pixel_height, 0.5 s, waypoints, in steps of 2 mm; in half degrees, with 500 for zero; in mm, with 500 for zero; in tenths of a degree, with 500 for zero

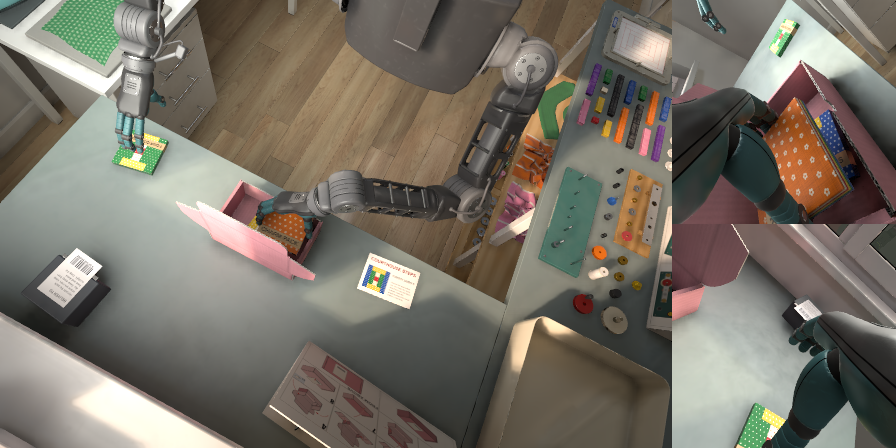R -330 859 542, -3 100 -6, -24 -7 -97, 96, tips 15 -22 117, 21 116 118, 4 116 119, -12 117 116. L -3 926 336, -16 94 -32, 92 3 -38, 96, tips 13 16 121, 21 -108 123, 4 -107 125, -12 -104 121. Base. Camera 1814, 12 93 34, 99 -13 0

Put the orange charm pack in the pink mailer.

R150125478500500500500i500500500m500500500r500500500 L270219443500500501497t499480505i499510502m499508501r500503501 B500500500
